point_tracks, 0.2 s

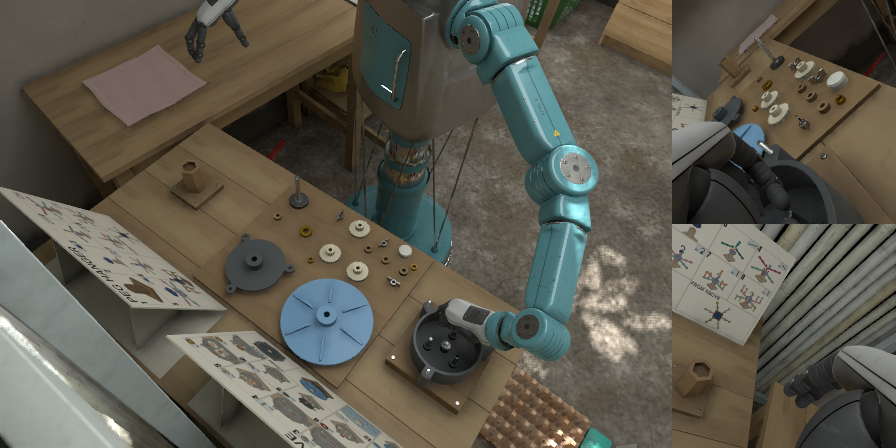R -266 -404 1104, -1 58 81, -88 38 -28, 96, tips 15 -12 123, 21 106 124, 4 106 125. L 237 213 956, -6 53 84, 79 54 -28, 4, tips 17 -31 106, 19 -57 108, 7 -44 67. Camera 973, 1 -58 -81
0: (209.5, -1.7, 1.007)
1: (243.5, 41.6, 1.121)
2: (196.0, 55.5, 1.088)
3: (0.015, -0.012, 0.123)
4: (0.021, 0.106, 0.124)
5: (0.004, 0.106, 0.125)
10: (471.5, 306.1, 0.855)
11: (458.4, 333.0, 0.952)
12: (448.0, 325.8, 0.959)
13: (0.017, -0.031, 0.106)
14: (0.019, -0.057, 0.108)
15: (0.007, -0.044, 0.067)

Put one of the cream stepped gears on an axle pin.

0: (209.5, -1.8, 1.007)
1: (243.6, 41.5, 1.121)
2: (196.0, 55.4, 1.088)
10: (474.7, 300.4, 0.836)
11: (463.6, 330.2, 0.932)
12: (447.8, 319.2, 0.942)
13: (0.017, -0.025, 0.106)
14: (0.017, -0.068, 0.108)
15: (0.006, -0.044, 0.072)
